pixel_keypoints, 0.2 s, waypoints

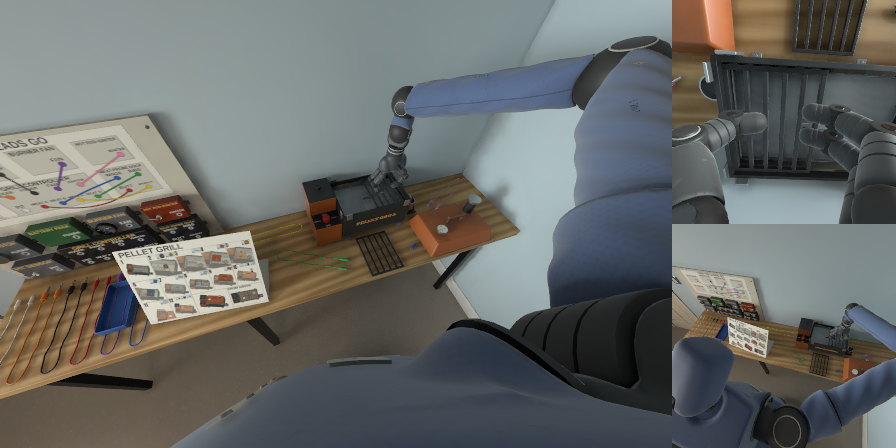R 219 -154 979, 0 62 78, -95 24 -19, 37, tips 0 -30 159, 15 29 160, -15 29 160. Base. Head -14 52. Camera 844, 0 -62 -79

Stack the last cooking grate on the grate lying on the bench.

R553405531553437528542440529t500500500i500500500m500500500 B500500500
